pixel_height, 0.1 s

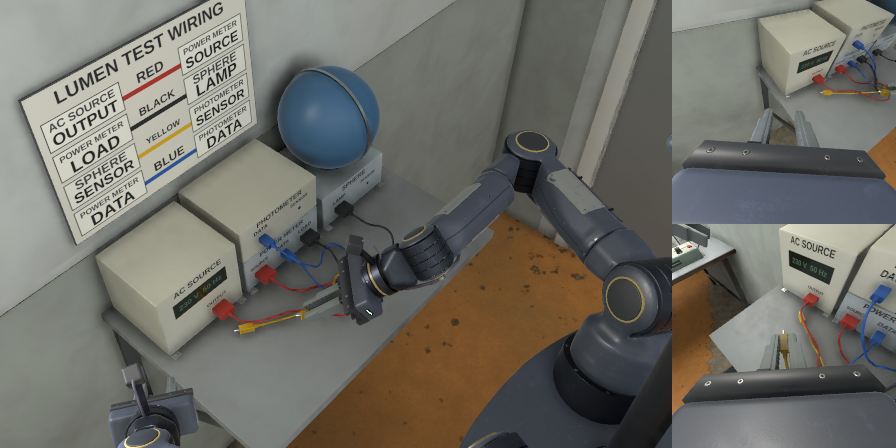R -40 1027 743, -82 57 -8, -10 0 100, 12. L -264 979 566, -19 57 80, 97 0 24, 31. Base. Camera 1138, 0 74 68, 100 0 0

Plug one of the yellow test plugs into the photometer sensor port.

R329289134500520500488 L156388159 B500500500
